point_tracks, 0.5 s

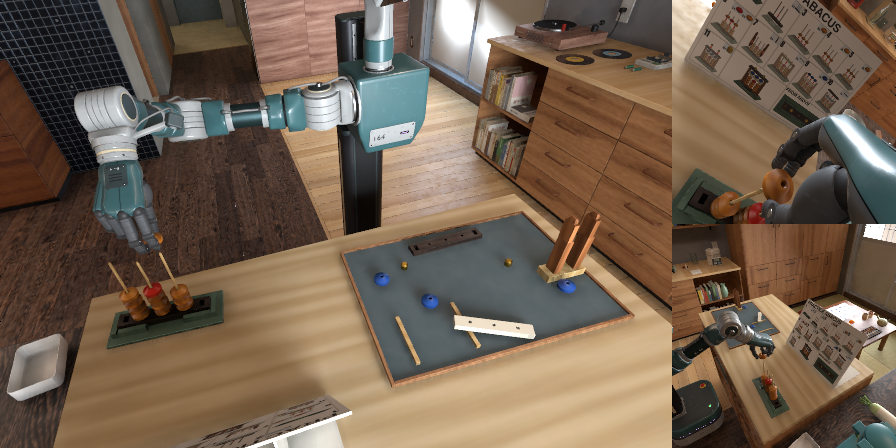R -327 23 665, 7 77 63, 22 60 -77, 29, tips 15 24 125, 24 67 125, 7 68 126, -10 40 64, -21 40 57. Base. Camera 1444, -6 -77 -64
0: (122.0, 178.6, 0.590)
1: (152.7, 227.6, 0.684)
2: (148.5, 244.9, 0.647)
3: (0.015, 0.024, 0.125)
4: (0.024, 0.067, 0.125)
5: (0.007, 0.068, 0.126)
6: (-0.010, 0.040, 0.064)
7: (-0.021, 0.040, 0.057)
base: (0.000, 0.000, 0.000)

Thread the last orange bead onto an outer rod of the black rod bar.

0: (127.0, 185.0, 0.598)
1: (156.0, 233.5, 0.690)
2: (152.3, 249.4, 0.656)
3: (0.015, 0.026, 0.125)
4: (0.024, 0.067, 0.124)
5: (0.007, 0.067, 0.125)
7: (-0.021, 0.040, 0.058)
